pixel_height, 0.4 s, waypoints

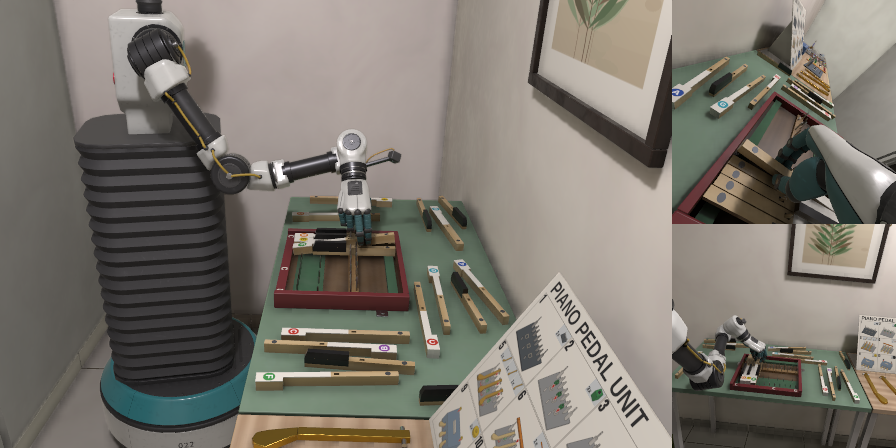R 78 605 1241, 10 99 -6, -3 -5 -100, 9, tips 15 35 125, 24 59 126, 6 59 126, -10 43 56, -22 42 51. Base. Camera 665, 1 42 91, 100 -2 0

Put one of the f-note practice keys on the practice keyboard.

R363237060500500500508t500496500i500504500m500504500r500499501l500500501 B500500500
